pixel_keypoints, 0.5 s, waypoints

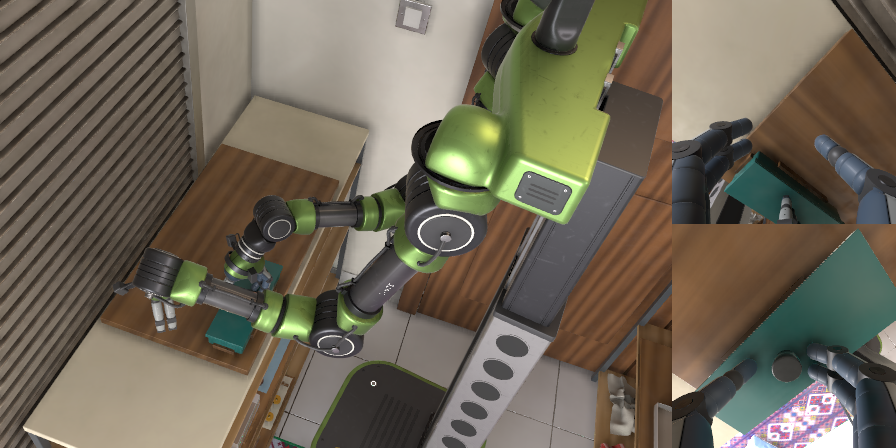R -207 160 1491, -9 66 75, 83 -36 42, 49, tips 0 -36 145, 12 30 146, -12 31 146. L -365 181 1384, -11 66 75, -33 -73 60, 62, tips 0 40 145, 12 -39 146, -12 -39 147. Base. Camera 2162, 11 -65 -75

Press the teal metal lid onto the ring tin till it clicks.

R409542483397601485422584484t500503500m500499500 L322576500324601502332652499t500500500i500500500m500499500 B500500500
